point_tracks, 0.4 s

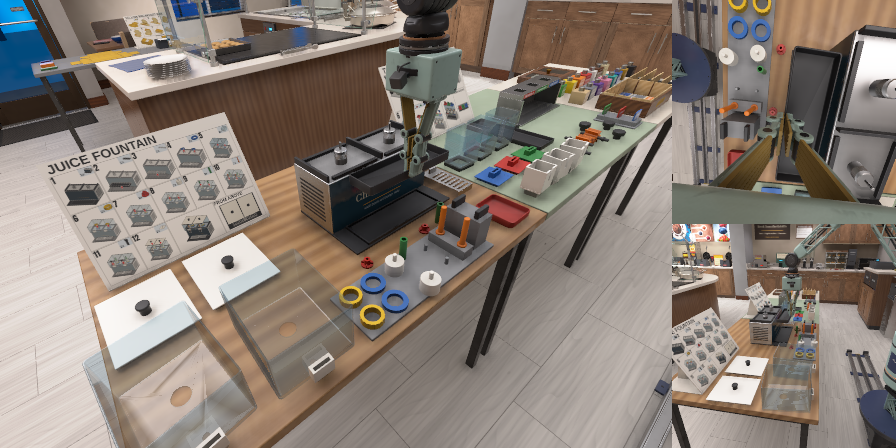R 177 -134 773, 6 79 60, -60 -46 66, 2. Base. Camera 558, -6 -79 -61
0: (416.8, 112.3, 0.700)
1: (416.0, 166.1, 0.766)
2: (408.8, 162.7, 0.780)
base: (0.000, 0.000, 0.000)

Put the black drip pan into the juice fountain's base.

0: (415.6, 140.3, 0.739)
1: (414.9, 188.8, 0.806)
2: (408.5, 185.7, 0.819)
